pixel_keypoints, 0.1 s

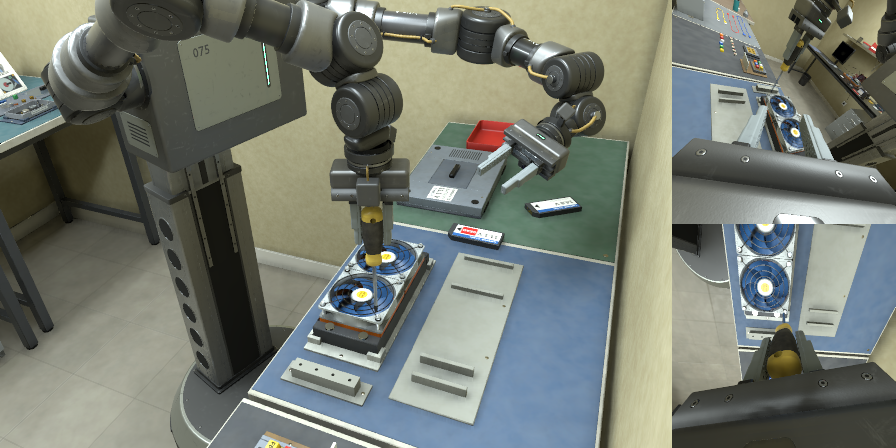R 57 17 859, 7 84 54, 99 1 -15, 33. L 281 -82 984, -80 55 -25, -59 -62 52, 46. Base. Camera 717, -7 -84 -54

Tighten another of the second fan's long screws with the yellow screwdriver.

R535414500532520493544516507 L705377500 B500500500
